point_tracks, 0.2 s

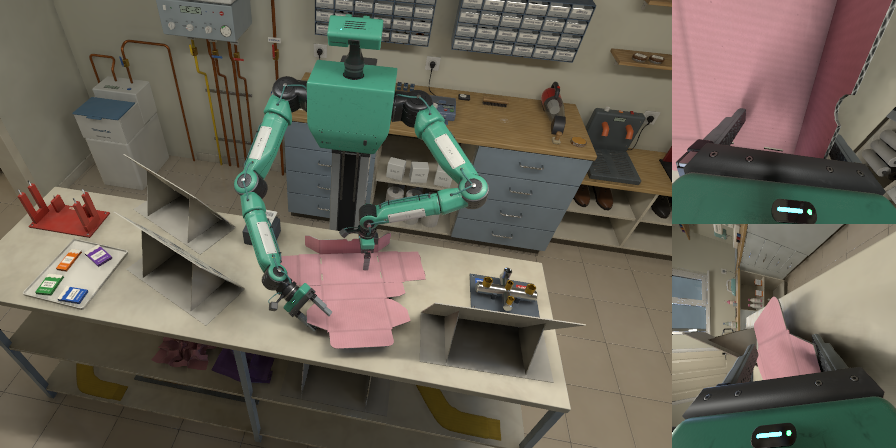R -51 316 1464, 74 67 -6, -55 66 51, 80. L 110 126 1738, -4 73 68, -7 -68 73, 109. Base. Camera 1308, 4 -72 -70
0: (292.9, 294.1, 1.471)
1: (328.0, 310.2, 1.438)
2: (311.7, 327.0, 1.489)
10: (365.6, 233.1, 1.657)
11: (361.2, 243.3, 1.785)
12: (365.0, 267.5, 1.691)
base: (0.000, 0.000, 0.000)

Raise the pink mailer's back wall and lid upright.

0: (292.6, 292.1, 1.474)
1: (329.1, 304.1, 1.444)
2: (312.9, 325.2, 1.478)
10: (365.6, 235.8, 1.663)
11: (361.2, 245.0, 1.793)
12: (364.9, 269.8, 1.700)
